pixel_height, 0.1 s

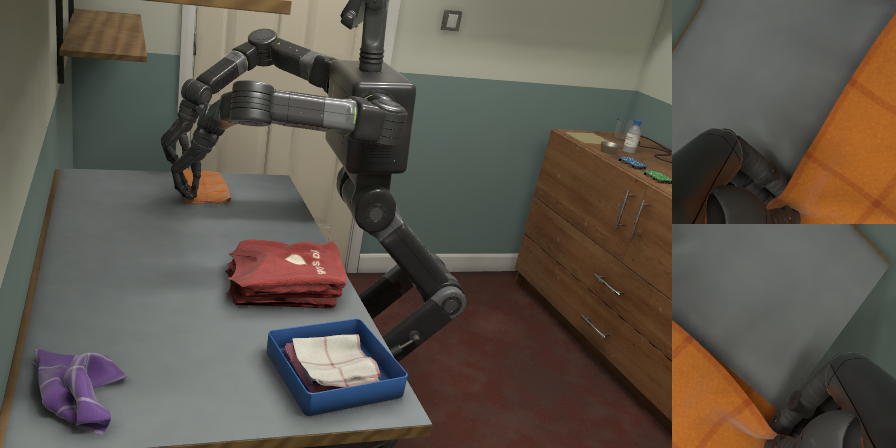R -374 761 2057, 29 95 7, -85 29 -44, 0, tips 15 40 126, 22 50 126, 4 48 127, -12 47 121, -27 49 109. L -301 762 1841, 28 95 -9, 96 -29 -2, 0, tips 14 -45 124, 23 -55 127, 4 -52 126, -12 -47 121, -27 -49 109. Base. Camera 784, 5 40 92, 99 -13 0

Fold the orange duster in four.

R181163023500500500501t501513495i499493497m501495498r500500500l500501500 L192192022500500500500t502480491i497516494m501507496r500500500l500500500 B500500500
